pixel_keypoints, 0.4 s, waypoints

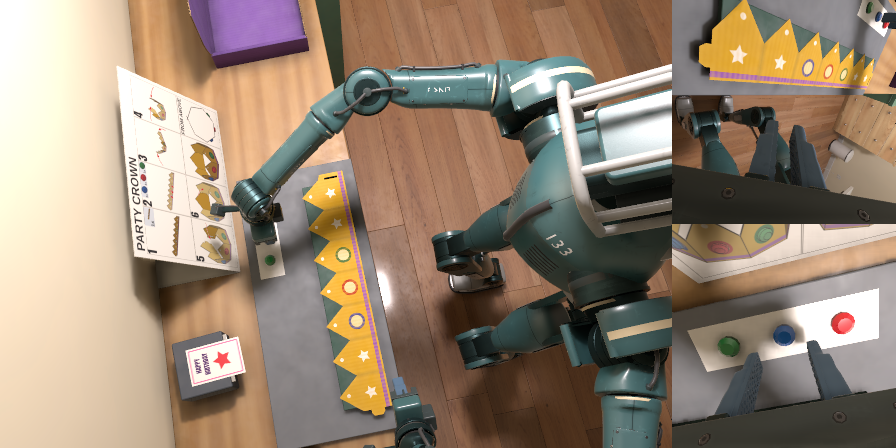R -154 11 1395, 5 29 95, -20 -93 30, 46. L 121 313 1180, -9 -38 92, -18 -90 -39, 14. Base. Camera 1379, -5 -30 -95

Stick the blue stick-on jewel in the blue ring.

R420483505431529505426488505 L575807500561733500563754500 B500500500
